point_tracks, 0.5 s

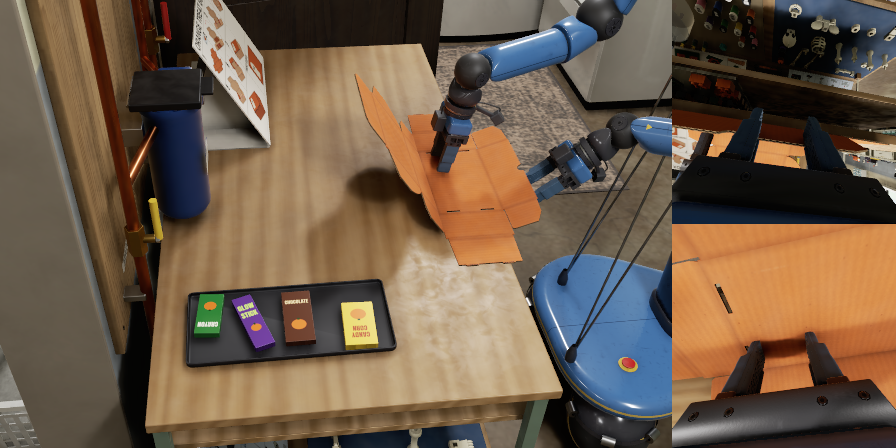R 235 -146 1762, -21 76 61, 12 64 -76, 51. L 419 -75 1693, -79 52 32, 12 64 -76, 52. Base. Camera 1822, 1 -76 -65
0: (456.3, 112.5, 1.688)
1: (436.3, 148.7, 1.789)
2: (443.5, 167.2, 1.735)
10: (578.9, 157.3, 1.654)
11: (534.6, 198.3, 1.666)
12: (524.4, 178.1, 1.720)
base: (0.000, 0.000, 0.000)

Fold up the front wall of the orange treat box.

0: (455.7, 116.4, 1.696)
1: (436.4, 152.4, 1.797)
2: (443.5, 170.9, 1.743)
10: (553.8, 132.6, 1.604)
11: (511.7, 178.6, 1.623)
12: (502.0, 158.5, 1.677)
